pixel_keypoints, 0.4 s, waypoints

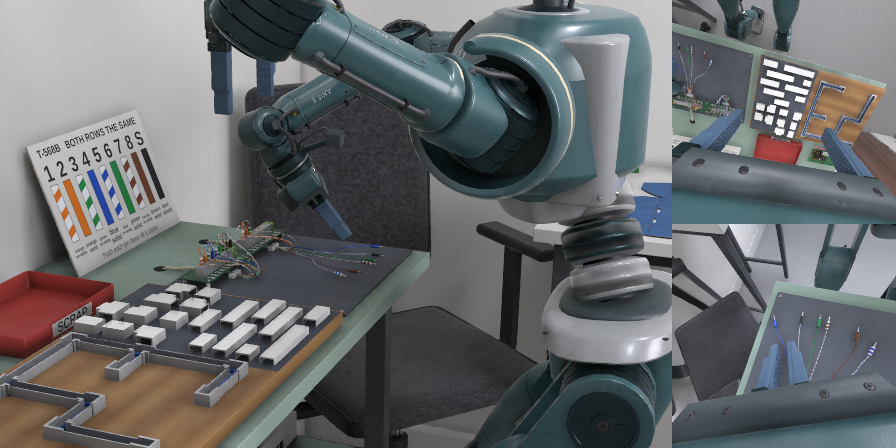R 9 10 1791, 59 75 30, 10 29 -95, 11. L -110 -156 1353, -1 96 29, -35 27 -90, 110. Base. Camera 1376, 1 -96 -29

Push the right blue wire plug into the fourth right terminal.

R447448508507504505509513505 L407157500 B500500500
